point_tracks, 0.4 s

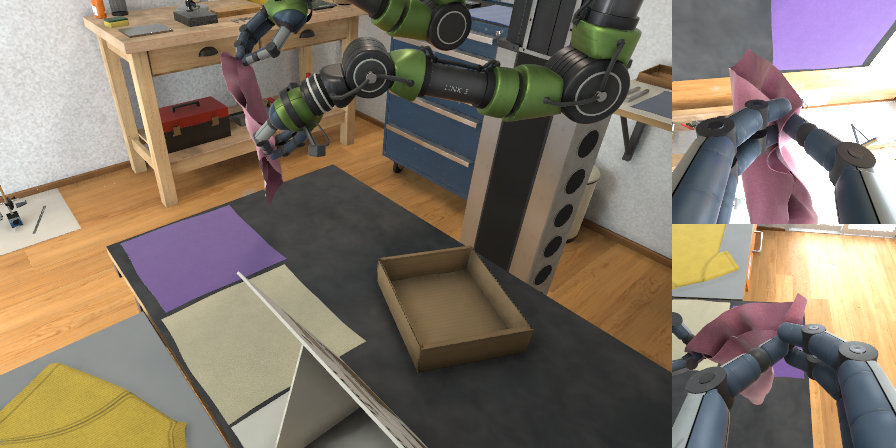R -165 -309 888, -65 76 -2, -66 -55 52, 0, tips 0 -5 143, 12 4 145, -12 7 146. L -115 -136 855, -47 39 79, -80 18 -57, 0, tips 0 5 145, 12 -3 147, -12 -4 147. Base. Camera 617, 1 -82 -58
0: (288.1, 8.1, 0.890)
1: (248.9, 58.5, 0.883)
2: (242.9, 54.6, 0.893)
3: (0.000, -0.005, 0.143)
4: (0.012, 0.004, 0.145)
5: (-0.012, 0.007, 0.146)
10: (298.2, 108.3, 0.760)
11: (265.6, 147.6, 0.849)
12: (275.5, 146.5, 0.861)
13: (0.000, 0.005, 0.145)
14: (0.012, -0.003, 0.147)
15: (-0.012, -0.004, 0.147)
base: (0.000, 0.000, 0.000)

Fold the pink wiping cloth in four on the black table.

0: (276.5, 9.2, 0.894)
1: (238.3, 60.8, 0.891)
2: (234.8, 59.0, 0.906)
3: (0.000, -0.001, 0.141)
4: (0.012, 0.002, 0.144)
5: (-0.012, 0.002, 0.144)
10: (298.2, 95.4, 0.748)
11: (264.1, 140.7, 0.832)
12: (274.1, 140.2, 0.844)
13: (0.000, -0.016, 0.134)
14: (0.012, 0.013, 0.138)
15: (-0.012, 0.013, 0.139)
